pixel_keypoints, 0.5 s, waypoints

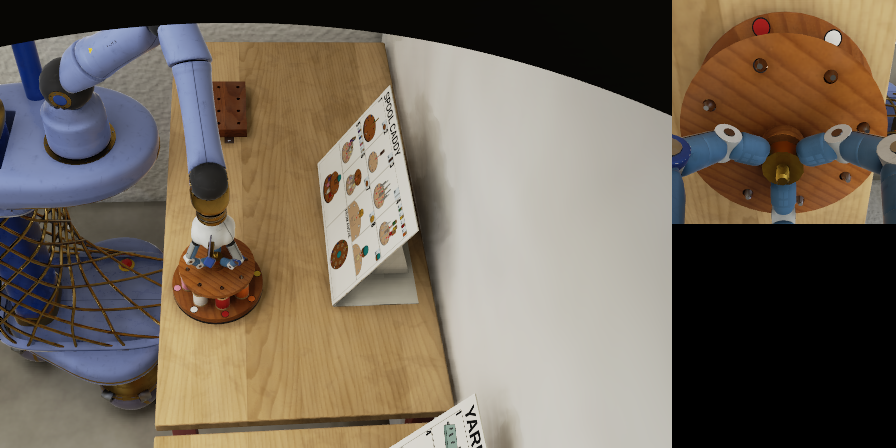R -253 76 1733, -6 63 78, -88 -41 26, 21, tips 0 -19 132, 16 9 131, -16 9 132. Base. Camera 1512, 7 -62 -78

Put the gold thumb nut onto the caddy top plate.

R377500500384566496376541505t500499500i501500500m499501500 B500500500
